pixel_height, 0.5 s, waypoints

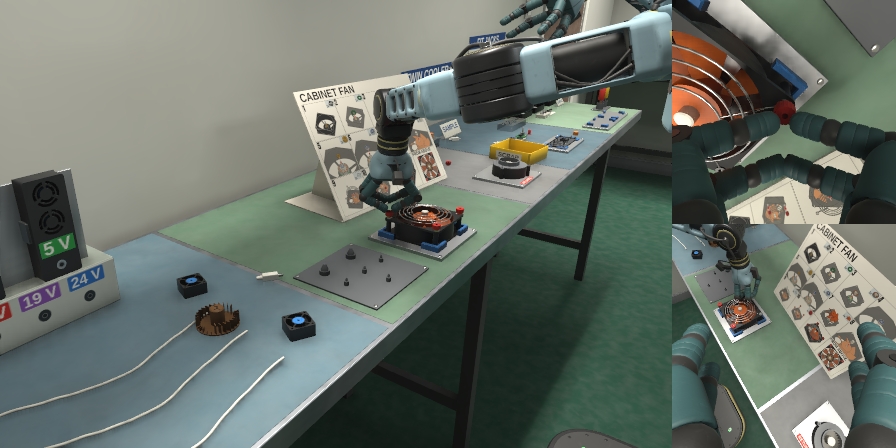R 412 75 1234, -77 60 -21, -32 -9 94, 112, tips 19 -66 131, 19 66 131, -19 66 131, -19 -66 131. L 107 409 1029, -1 99 14, -100 0 -5, 5, tips 19 11 109, 19 -10 109, -19 -5 108, -19 6 108. Base. Camera 462, 0 39 92, 100 0 0

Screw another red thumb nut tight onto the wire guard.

R526031387 L397213052500652500495t500494497i500510492m500508494r500492495
